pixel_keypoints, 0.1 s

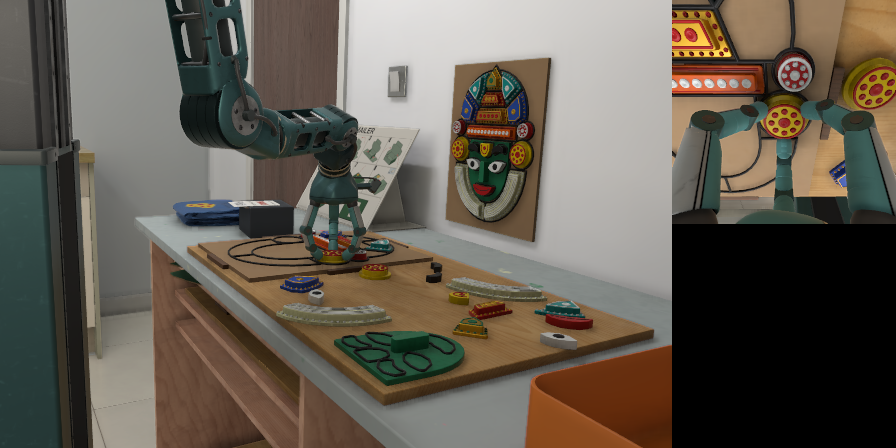R -6 50 1142, -2 98 18, -1 18 -98, 42, tips 0 -28 152, 25 15 152, -26 15 152. Base. Camera 302, 3 -98 -18

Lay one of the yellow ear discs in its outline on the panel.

R497444500496531503496543497t500496500i504502500m496502500 B500500500
